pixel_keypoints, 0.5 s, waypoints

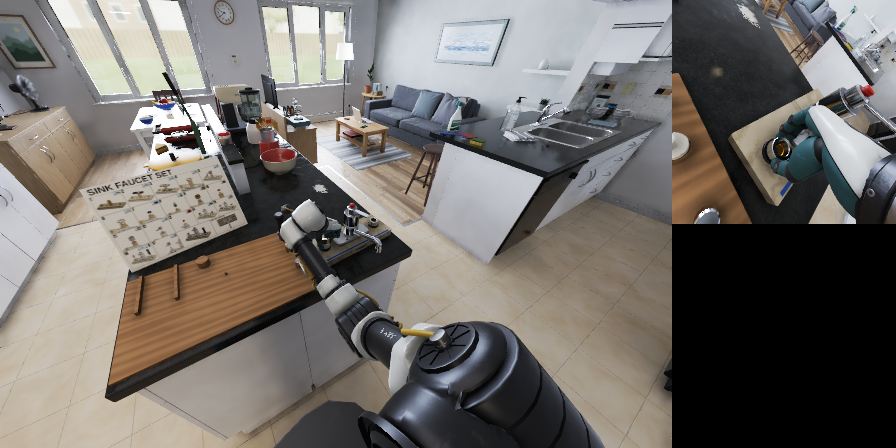R -39 66 822, -1 78 63, 48 -55 69, 29, tips 14 22 124, 24 66 126, 6 66 125, -10 42 56, -22 42 51. Base. Head -42 38. Camera 624, 0 -78 -63

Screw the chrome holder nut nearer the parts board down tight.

R488486500484527518493525481t504531490i498483495m500485494r500502499l501500501 B500500500
